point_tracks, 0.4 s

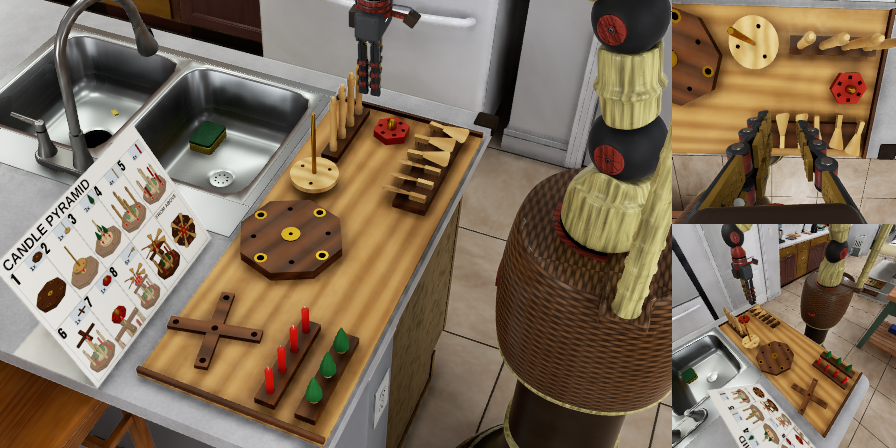R 76 -297 1878, 2 71 70, 34 -66 66, 28. Base. Camera 1385, 0 -71 -70
0: (372.5, 29.5, 1.794)
1: (368.1, 85.9, 1.862)
2: (375.4, 73.0, 1.894)
base: (0.000, 0.000, 0.000)

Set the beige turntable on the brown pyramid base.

0: (326.9, 42.1, 1.786)
1: (323.6, 98.4, 1.854)
2: (331.6, 85.3, 1.886)
